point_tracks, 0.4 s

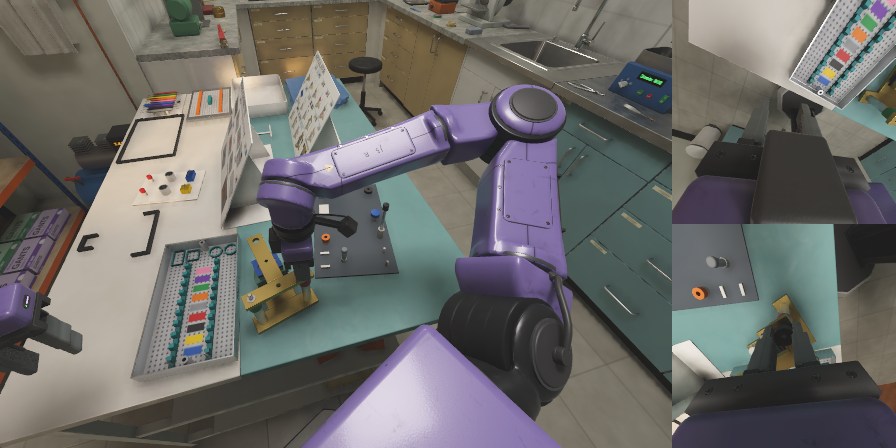R -67 88 531, 0 66 75, 14 74 -65, 25. L -402 180 374, 0 66 75, 86 -39 34, 42. Base. Head -40 49. Camera 601, 0 -66 -75
0: (294.7, 228.2, 0.441)
1: (300.9, 257.5, 0.545)
2: (302.2, 276.8, 0.516)
10: (-41.2, 317.3, 0.284)
11: (75.5, 339.2, 0.384)
12: (21.9, 363.3, 0.363)
base: (0.000, 0.000, 0.000)
head: (-0.698, 0.850)

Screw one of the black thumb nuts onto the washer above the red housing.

0: (294.6, 228.1, 0.441)
1: (301.4, 258.5, 0.544)
2: (301.6, 275.4, 0.518)
10: (-41.0, 317.3, 0.284)
11: (75.6, 339.1, 0.384)
12: (22.1, 363.2, 0.363)
head: (-0.696, 0.850)
